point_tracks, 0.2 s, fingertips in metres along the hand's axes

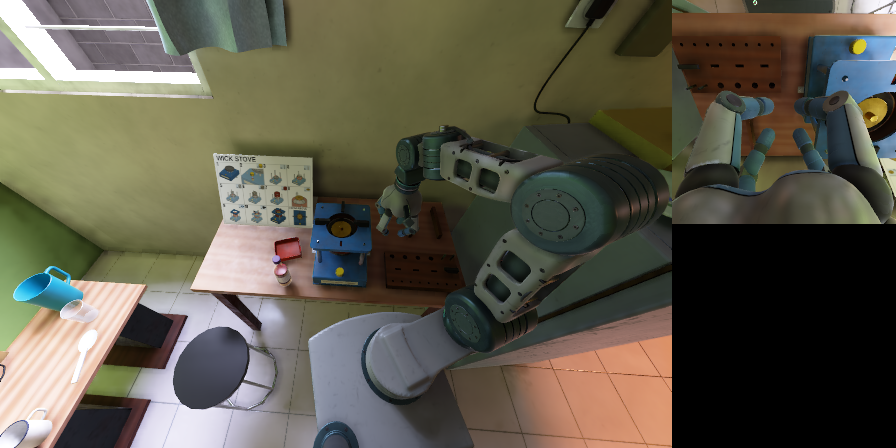R 174 4 703, -1 61 79, -66 -60 46, 45, tips 0 -32 158, 32 0 157, 0 32 157, -32 0 157. Base. Head -11 52. Camera 771, 0 -61 -79
0: (401.3, 196.6, 0.608)
1: (400.5, 230.7, 0.689)
2: (384.1, 218.0, 0.718)
3 thumb: (0.000, -0.032, 0.158)
4 index: (0.032, 0.000, 0.157)
5 middle: (0.000, 0.032, 0.157)
6 ring: (-0.032, 0.000, 0.157)
base: (0.000, 0.000, 0.000)
head: (-0.192, 0.912)

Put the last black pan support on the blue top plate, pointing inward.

0: (419.1, 206.8, 0.618)
1: (416.4, 239.3, 0.698)
2: (399.6, 226.4, 0.728)
3 thumb: (0.000, -0.033, 0.157)
head: (-0.190, 0.912)
